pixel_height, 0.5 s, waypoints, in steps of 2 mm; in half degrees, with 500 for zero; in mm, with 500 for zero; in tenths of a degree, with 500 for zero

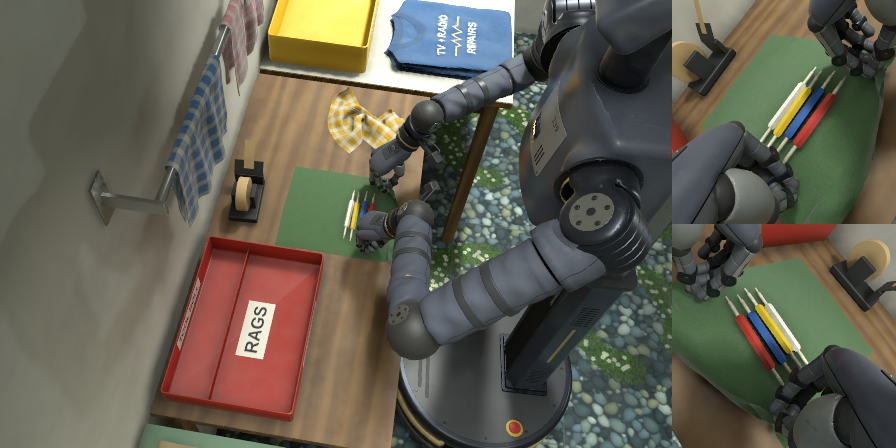R 173 1290 947, 15 99 -2, -95 14 -26, 0, tips 15 46 120, 21 54 124, 4 53 124, -12 51 122, -27 53 109. L 143 1288 787, 13 99 -3, 81 -12 -57, 0, tips 15 -44 124, 21 -54 126, 4 -51 125, -12 -52 121, -27 -54 109. Base. Camera 2099, 3 84 54, 100 -3 0

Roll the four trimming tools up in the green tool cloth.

R388186405500500500501t502509496i499492496m500498499r500500500l500501500 L383243405503500514522t500516501i500487500m500485501r500485500l500488500
